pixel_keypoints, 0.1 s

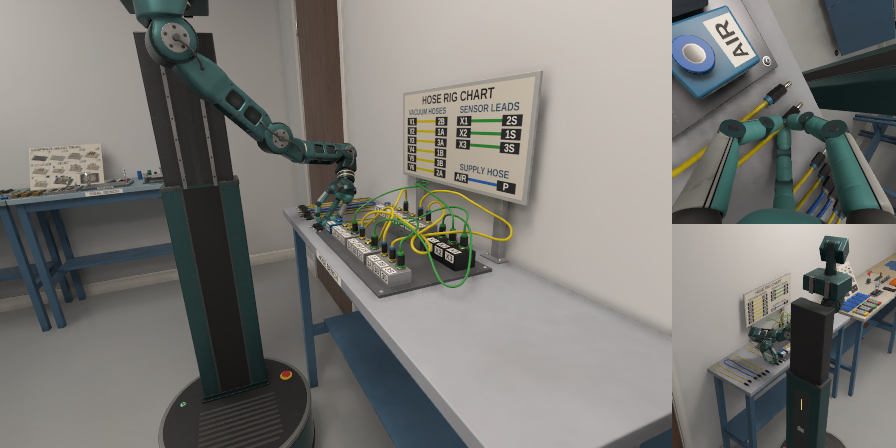R -44 -10 1150, -53 85 5, -68 -46 58, 6, tips 0 -11 151, 10 6 151, -10 6 151. Base. Camera 1230, -6 -95 -30

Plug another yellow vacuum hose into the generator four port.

R504443496487491499484488494t500502499i495497498m505497497 B500500500
